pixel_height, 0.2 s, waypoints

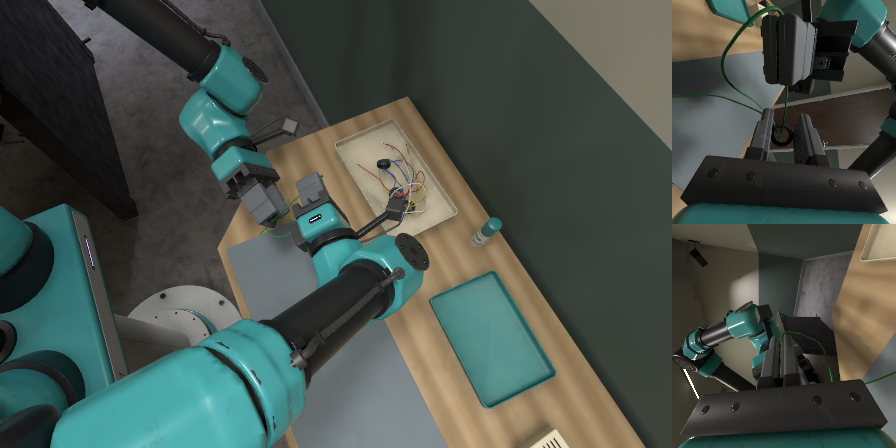R -44 501 265, -33 14 93, 33 94 -2, 0. L -106 524 232, 54 16 -83, -33 -86 -38, 28. Camera 686, -1 93 37, 100 1 0

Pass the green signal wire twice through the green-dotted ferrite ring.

R298205176518503493501 L270211163502500497473
